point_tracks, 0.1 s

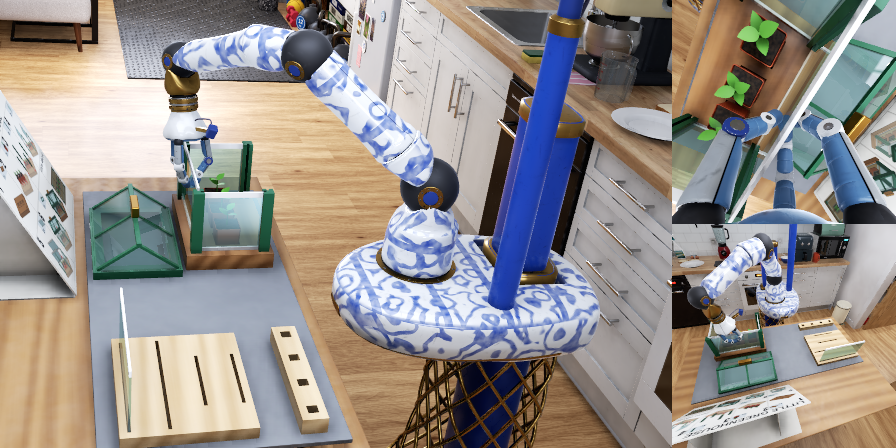R -308 -92 1953, 2 96 29, -96 10 -25, 1, tips 0 -10 147, 7 5 146, -5 5 146. Base. Camera 1873, 12 -88 -46
0: (184.0, 122.7, 1.917)
1: (193.1, 178.8, 1.955)
2: (182.8, 179.7, 1.950)
3: (0.000, -0.010, 0.147)
4: (0.007, 0.005, 0.146)
5: (-0.005, 0.005, 0.146)
base: (0.000, 0.000, 0.000)

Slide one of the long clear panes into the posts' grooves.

0: (183.9, 126.2, 1.921)
1: (192.5, 182.1, 1.959)
2: (182.9, 182.9, 1.954)
3: (0.000, 0.000, 0.142)
4: (-0.001, -0.001, 0.141)
5: (0.003, -0.002, 0.140)
